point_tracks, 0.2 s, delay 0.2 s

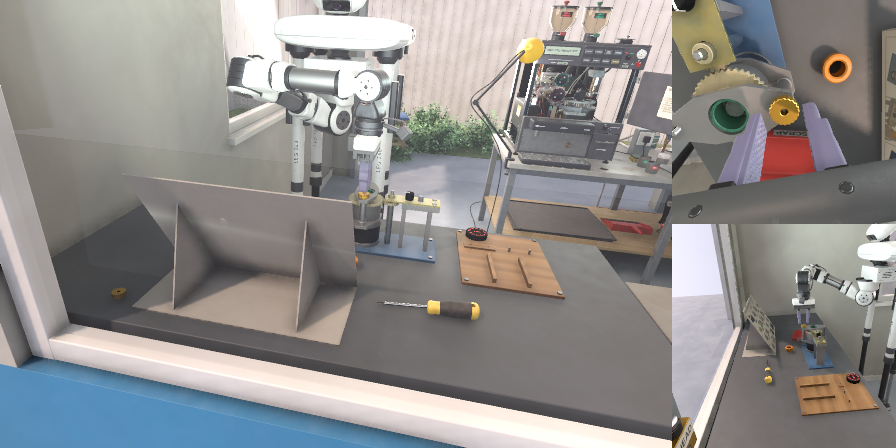R 68 -96 981, -4 90 42, -23 41 -89, 33. Base. Camera 517, 4 -90 -43
0: (367.6, 132.4, 0.930)
1: (365.6, 179.3, 1.005)
2: (361.9, 186.5, 0.957)
base: (0.000, 0.000, 0.000)

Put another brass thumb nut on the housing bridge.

0: (368.0, 128.6, 0.926)
1: (365.9, 175.9, 1.001)
2: (362.2, 182.9, 0.954)
